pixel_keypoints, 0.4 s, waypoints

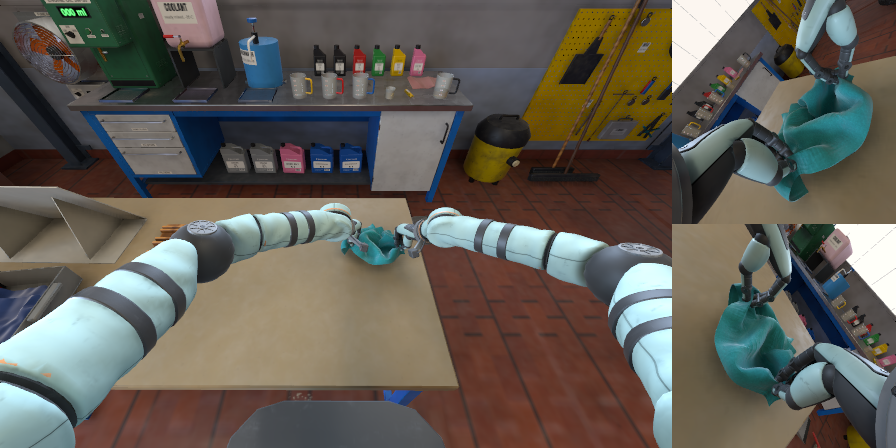R 195 71 765, 0 69 73, -45 -65 62, 0, tips 13 37 102, 17 46 105, 2 43 103. L 50 58 770, 0 69 73, -42 66 -62, 0, tips 14 -37 102, 17 -48 105, 3 -45 103. Base. Head 0 45. Camera 1504, 0 -69 -72

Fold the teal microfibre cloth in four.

R569471461563521464559514465t505531481i499477488m502493496 L510466457508515461510508462t504470481i498523488m502508495 B500500500
